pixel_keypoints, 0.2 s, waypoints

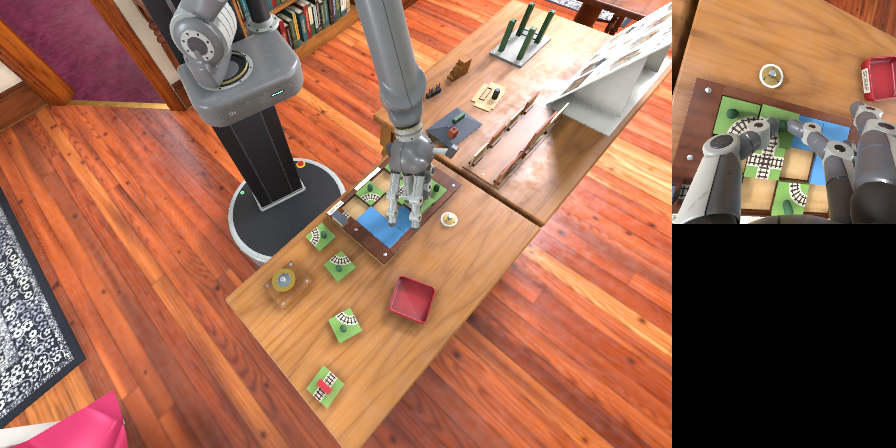R 217 -69 787, 31 73 61, -57 65 -49, 9, tips 0 -18 176, 30 95 177, 0 14 178, -30 98 175. Base. Camera 753, -9 -45 -89

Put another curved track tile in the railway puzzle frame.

R575404505584458505580466511t500511496i500500500m500483493r500500500 B500500500
